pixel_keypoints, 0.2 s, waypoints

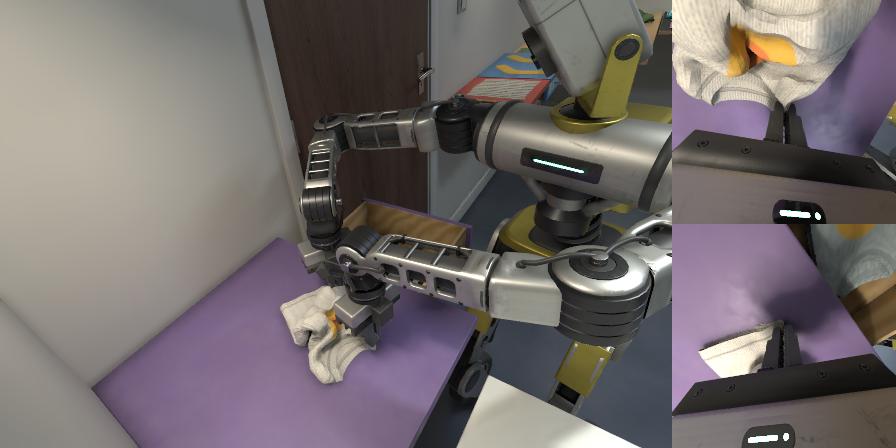R -2 130 795, 15 80 58, 92 -33 22, 4. L 67 207 672, 14 80 58, 74 -48 47, 4. Base. Camera 719, -15 -80 -58

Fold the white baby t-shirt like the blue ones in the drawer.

R490524503494590503501585502 L529601503539663500532672504 B500500500
